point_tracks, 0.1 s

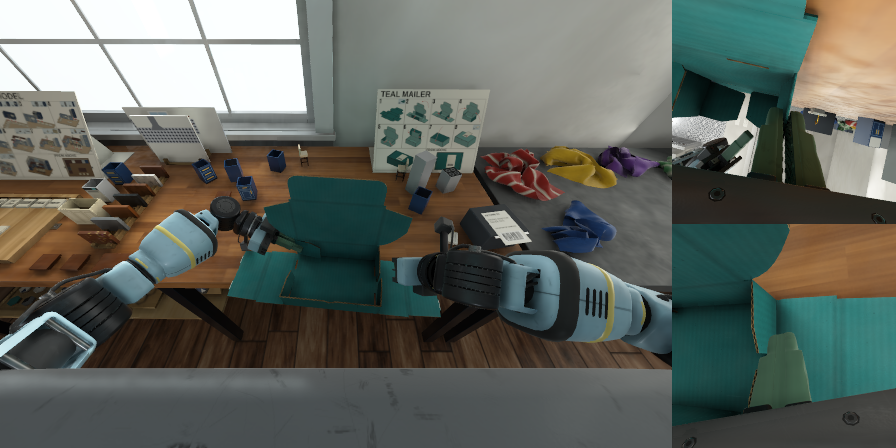R 148 97 519, -20 10 97, 98 2 20, 0. L -103 62 623, 88 42 22, 20 -74 64, 4. Base. Head 0 50. Camera 1360, 0 -64 -77
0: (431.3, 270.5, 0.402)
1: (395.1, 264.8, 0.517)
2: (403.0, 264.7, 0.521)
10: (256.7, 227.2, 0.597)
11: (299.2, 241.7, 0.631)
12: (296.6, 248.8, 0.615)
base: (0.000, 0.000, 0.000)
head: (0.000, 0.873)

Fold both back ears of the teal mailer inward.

0: (464.5, 268.3, 0.399)
1: (416.2, 265.4, 0.510)
2: (423.5, 265.4, 0.516)
10: (256.6, 227.3, 0.597)
11: (299.0, 242.3, 0.630)
12: (296.8, 248.2, 0.617)
